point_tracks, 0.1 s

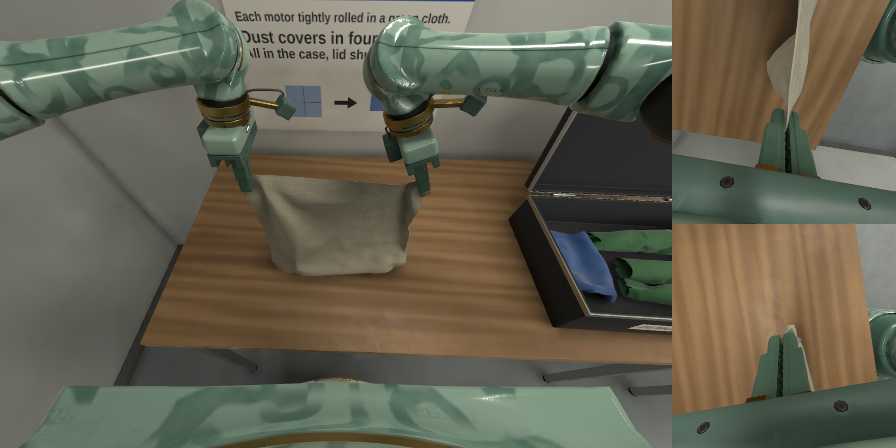R 158 -74 462, 39 61 69, 1 75 -66, 2. L -163 -74 463, -5 67 74, 2 74 -67, 2. Base. Head 0 54. Camera 627, 0 -58 -81
0: (410.0, 124.5, 0.379)
1: (420.6, 178.6, 0.469)
2: (423.4, 186.3, 0.455)
10: (228.0, 118.0, 0.374)
11: (244.1, 186.2, 0.455)
12: (246.7, 178.6, 0.470)
base: (0.000, 0.000, 0.000)
head: (0.002, 0.949)

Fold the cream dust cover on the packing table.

0: (406.9, 121.7, 0.395)
1: (417.9, 175.3, 0.484)
2: (420.4, 181.9, 0.471)
10: (232.1, 115.5, 0.391)
11: (246.8, 182.0, 0.471)
12: (249.1, 175.5, 0.485)
